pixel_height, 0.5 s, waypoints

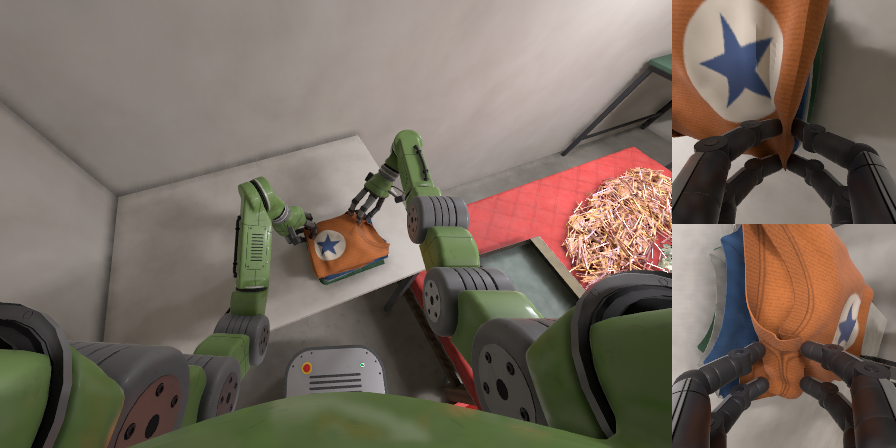R 78 672 451, -50 74 -45, -55 -67 -50, 30, tips 18 -23 146, 18 23 147, -18 22 147, -18 -23 147. L -95 681 390, 34 93 15, -85 37 -38, 2, tips 19 10 144, 18 -8 144, -18 -7 144, -18 9 144. Base. Head -3 58. Camera 771, 0 85 53, 100 0 0

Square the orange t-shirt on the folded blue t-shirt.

R358216095500500500487t500508497i500488496m500488496r500512496 L305232089500500500498t500482491i500526485m500525485r500474485 B500500500
